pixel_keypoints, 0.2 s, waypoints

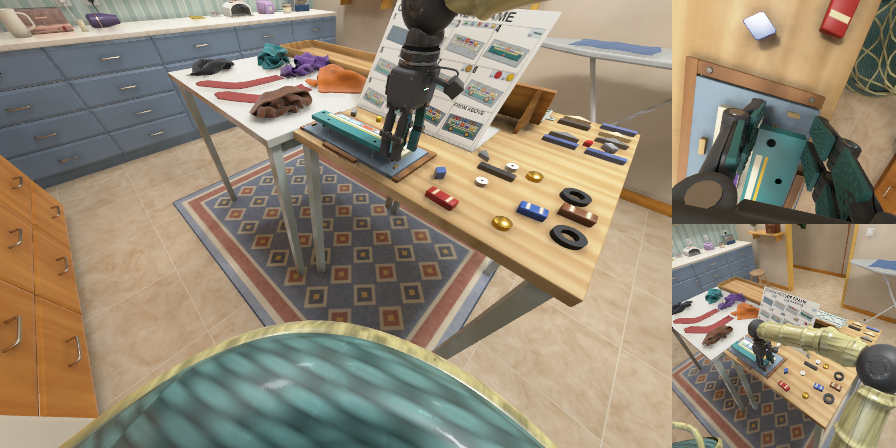R 141 -176 498, 0 67 74, -74 50 -46, 49. Base. Camera 1135, 0 -67 -74

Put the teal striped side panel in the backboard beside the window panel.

R575293504569376500553390509
